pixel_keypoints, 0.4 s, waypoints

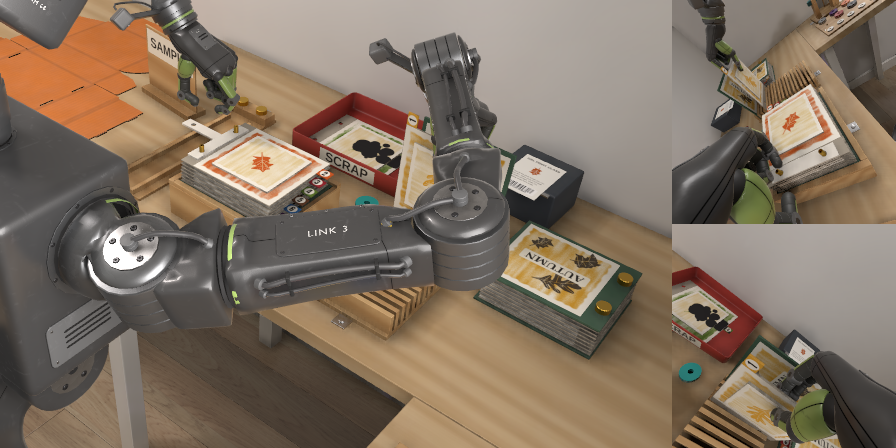R 160 -96 1225, -11 79 61, 60 -44 67, 2, tips 15 37 124, 23 54 125, 6 54 125, -10 41 58, -21 40 52. L -208 -184 1353, -6 78 62, -89 -33 32, 18, tips 17 -23 107, 17 -70 107, 6 -44 74, -10 -40 66, -21 -40 59. Base. Camera 1632, 7 -78 -62

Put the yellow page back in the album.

R635229472604344473610340471t501516495i499493497m500491496r499501498l500501499 L364208551356304544378306554t501501500i500500500m500500500r500500500l500500500 B500500500
